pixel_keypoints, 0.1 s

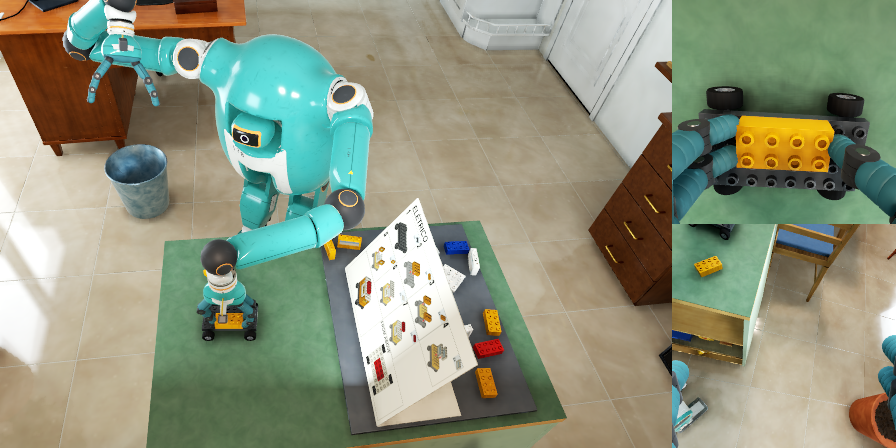R -522 -310 1243, -2 99 16, -88 6 -47, 126, tips 0 -75 146, 12 74 147, -12 74 147. L -251 223 1183, -7 67 74, -100 -1 -9, 58, tips 0 38 145, 12 -37 146, -12 -37 146. Base. Camera 1964, 8 -66 -75

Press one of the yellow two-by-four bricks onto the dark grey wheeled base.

R286236500320314500256309500 Lt500501500i500499500m500499500 B500500500
